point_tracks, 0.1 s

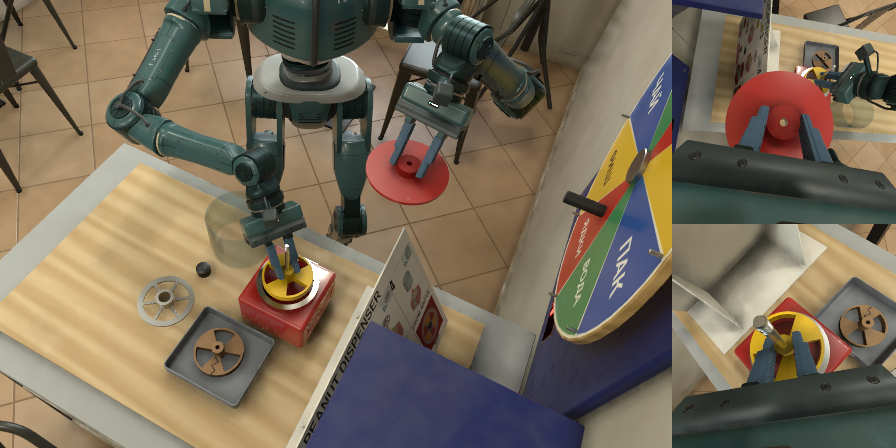R -94 87 983, 25 91 32, -88 35 -32, 22. L 122 -100 851, -37 84 40, -83 -49 27, 39. Base. Camera 1037, 6 -57 -82
0: (268.2, 211.0, 0.944)
1: (296.2, 264.2, 0.990)
2: (276.2, 272.6, 0.977)
10: (440.3, 95.1, 0.803)
11: (392.8, 154.8, 0.859)
12: (423.7, 171.0, 0.843)
base: (0.000, 0.000, 0.000)

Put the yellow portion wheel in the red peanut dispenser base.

0: (268.7, 217.4, 0.961)
1: (291.2, 271.6, 1.003)
2: (281.8, 275.5, 0.997)
10: (440.5, 94.8, 0.803)
11: (395.4, 155.8, 0.858)
12: (421.3, 169.4, 0.844)
